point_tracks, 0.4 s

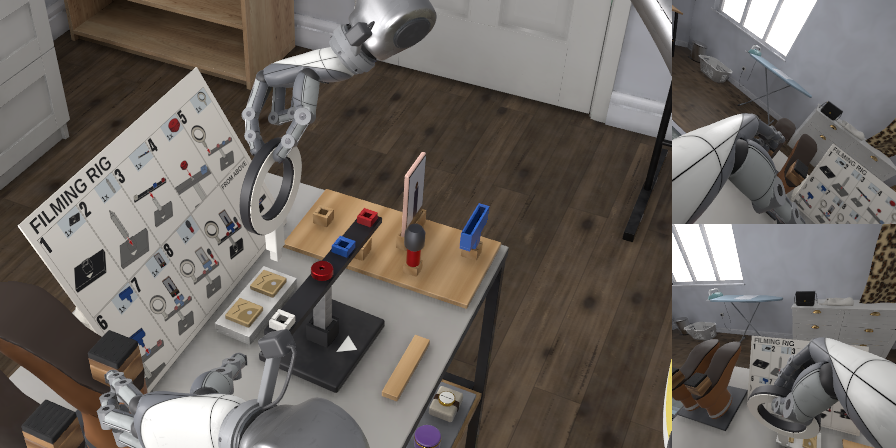R -83 -97 1243, -28 95 13, -88 -31 36, 12, tips 16 37 134, 25 65 135, 8 65 135, -11 46 60. L -158 146 968, -15 -25 96, 97 -24 9, 104, tips 9 10 133, 25 -112 135, 6 -113 135, -11 -113 131. Base. Camera 1072, 0 -76 -65
0: (295.5, 54.6, 1.227)
1: (280.4, 150.2, 1.237)
2: (258.9, 143.2, 1.248)
3: (0.016, 0.037, 0.134)
4: (0.025, 0.065, 0.135)
5: (0.008, 0.065, 0.135)
6: (-0.011, 0.046, 0.060)
10: (174.6, 426.0, 0.854)
11: (236.4, 355.3, 0.974)
12: (113.7, 387.0, 0.963)
13: (0.009, 0.010, 0.133)
14: (0.025, -0.112, 0.135)
15: (0.006, -0.113, 0.135)
16: (-0.011, -0.113, 0.131)
base: (0.000, 0.000, 0.000)

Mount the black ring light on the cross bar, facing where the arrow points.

0: (297.4, 77.3, 1.164)
1: (277.0, 176.5, 1.175)
2: (262.5, 171.5, 1.183)
3: (0.016, 0.057, 0.127)
4: (0.024, 0.056, 0.132)
5: (0.007, 0.053, 0.130)
6: (-0.011, 0.046, 0.061)
10: (174.6, 426.4, 0.853)
11: (236.6, 355.8, 0.973)
12: (113.8, 387.2, 0.963)
